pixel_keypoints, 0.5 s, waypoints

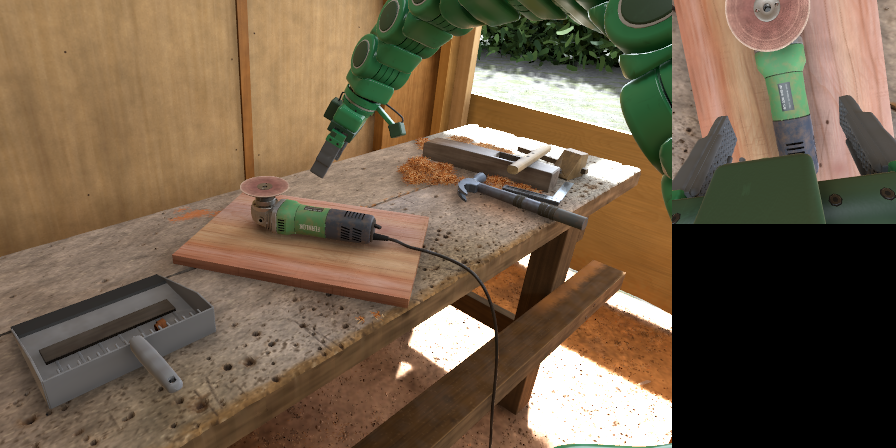R -17 -125 969, -45 73 51, 27 -44 86, 94. Camera 523, 4 -89 -46

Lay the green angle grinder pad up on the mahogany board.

done
